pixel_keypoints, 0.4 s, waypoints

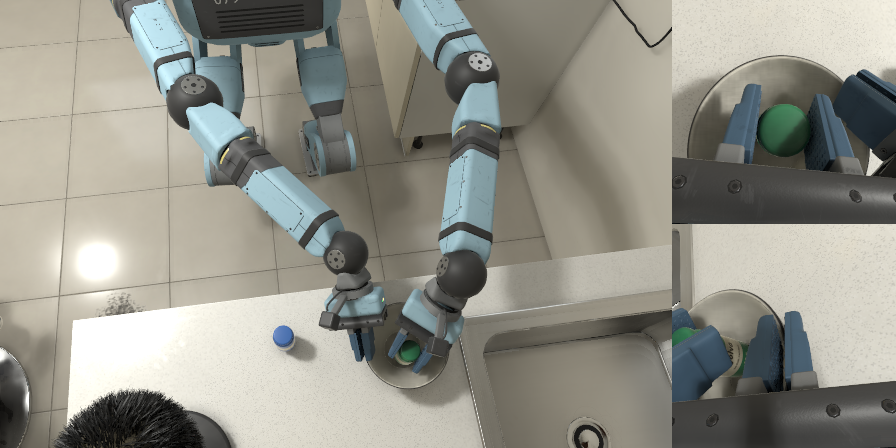R 50 218 882, 19 97 14, -95 15 28, 6. L 121 220 862, -43 82 37, -84 -51 15, 36. Camera 965, 3 -39 -92

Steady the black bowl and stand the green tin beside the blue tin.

R514588500535686500520687500 L621589445570663448595688449
